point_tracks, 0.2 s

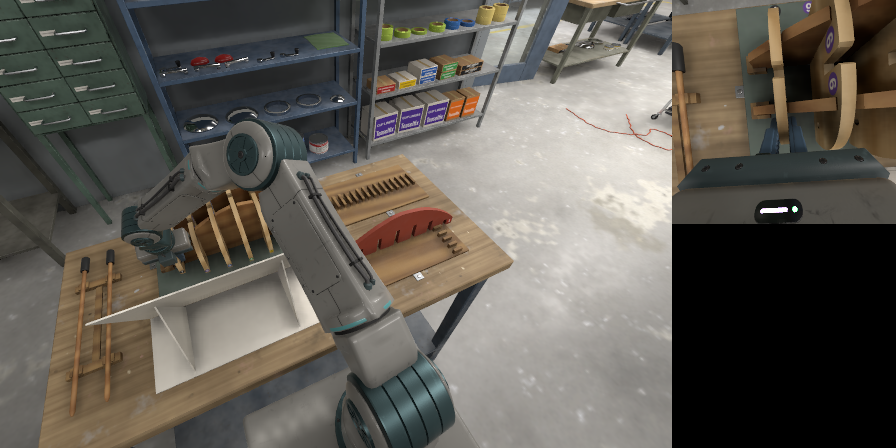R -425 91 835, -15 40 91, 91 -31 28, 12. Base. Camera 1609, 0 -67 -74
0: (159.9, 241.8, 0.727)
1: (169.9, 259.2, 0.831)
2: (182.4, 255.1, 0.840)
base: (0.000, 0.000, 0.000)

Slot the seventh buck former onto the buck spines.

0: (162.3, 245.6, 0.737)
1: (174.2, 261.5, 0.843)
2: (181.9, 259.0, 0.849)
